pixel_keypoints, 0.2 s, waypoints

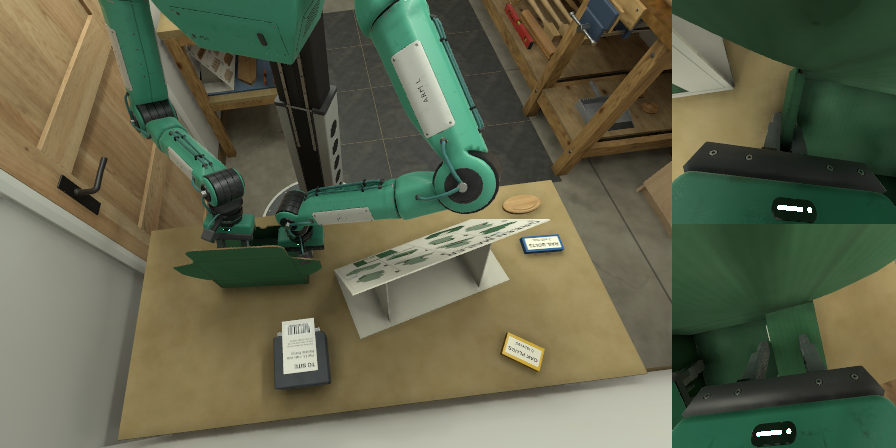R -260 80 866, -6 77 63, -100 -5 -4, 44. L -80 94 923, 6 60 80, -100 6 4, 9. Base. Camera 876, -6 -46 -89

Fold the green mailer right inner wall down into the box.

R397492516414549507393548509 L465513507467551507474550507 B500500500
